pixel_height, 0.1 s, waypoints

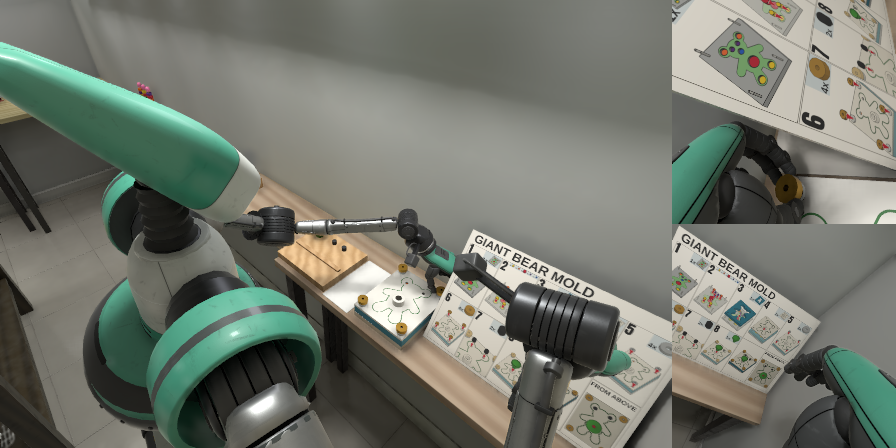R 248 440 259, 0 100 0, 83 0 55, 96, tips 15 -12 123, 21 106 124, 4 106 125, -13 107 122, -28 104 102. L 255 743 687, 0 100 1, -97 -1 23, 21, tips 16 -30 124, 23 -66 125, 6 -66 125, -10 -40 61, -21 -40 55. Base. Camera 810, -2 60 80, 100 3 0

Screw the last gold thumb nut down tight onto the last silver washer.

R545375369 L440289067499533499485t501498500i500500500r500500500l501500500 B500500500
